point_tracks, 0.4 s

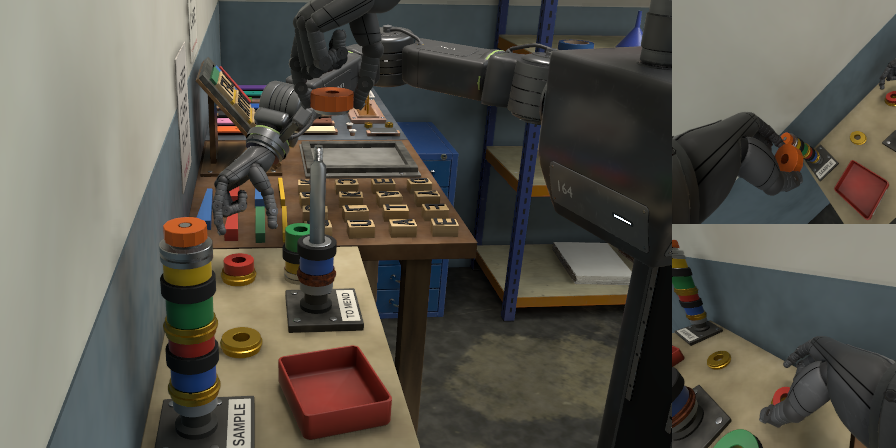R -125 0 1037, 19 96 -19, -94 12 -33, 40, tips 12 3 105, 12 75 105, 5 37 58, -8 34 52, -18 33 46. L -4 -113 657, -3 92 38, 100 3 1, 20, tips 13 -17 104, 12 -61 105, 5 -37 53, -8 -36 47, -18 -35 42. Base. Camera 1346, 3 -92 -39
0: (231.9, 142.6, 1.060)
1: (266.4, 220.8, 1.047)
2: (224.4, 225.8, 1.027)
3: (0.012, 0.003, 0.105)
4: (0.012, 0.075, 0.105)
5: (0.005, 0.037, 0.058)
6: (-0.008, 0.034, 0.052)
7: (-0.018, 0.033, 0.046)
10: (334.4, -48.3, 0.611)
11: (353.3, 96.0, 0.657)
12: (308.4, 94.8, 0.657)
13: (0.013, -0.017, 0.104)
14: (0.012, -0.061, 0.105)
15: (0.005, -0.037, 0.053)
16: (-0.008, -0.036, 0.047)
17: (-0.018, -0.035, 0.042)
base: (0.000, 0.000, 0.000)

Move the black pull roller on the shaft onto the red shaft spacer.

0: (283.0, 144.5, 1.012)
1: (320.4, 226.3, 1.000)
2: (276.7, 231.9, 0.979)
3: (0.013, 0.002, 0.105)
5: (0.005, 0.037, 0.062)
6: (-0.008, 0.034, 0.053)
7: (-0.017, 0.033, 0.049)
10: (334.3, -48.2, 0.611)
11: (344.8, 95.9, 0.657)
12: (316.7, 95.1, 0.657)
13: (0.015, -0.039, 0.098)
14: (0.015, -0.040, 0.099)
16: (-0.008, -0.035, 0.048)
